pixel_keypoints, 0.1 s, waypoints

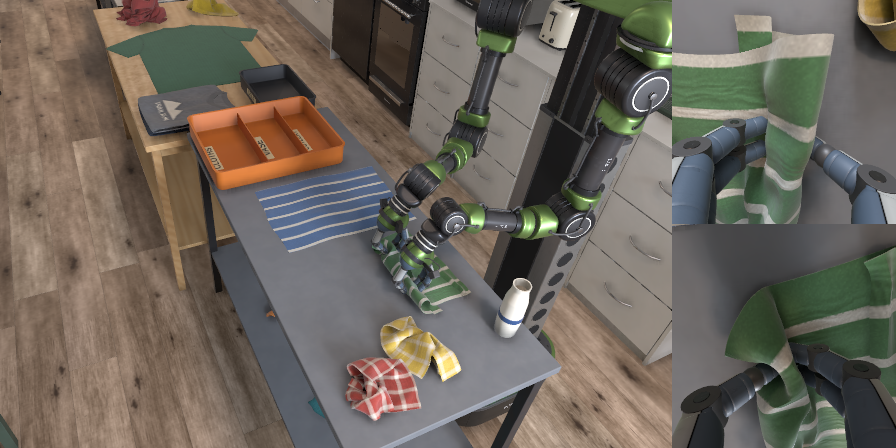R 149 73 1550, -5 76 65, 93 -20 31, 6, tips 0 -11 143, 12 9 144, -12 16 146. L 199 167 1447, -5 76 65, -92 23 -33, 25, tips 0 21 144, 12 -22 146, -12 -21 146. Base. Camera 1083, 5 -75 -65

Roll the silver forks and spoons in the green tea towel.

R556490501548538502554536500t500508497i500496498m500489496 L580544501568594502579589499t500489496i500511497m500509497 B500500500
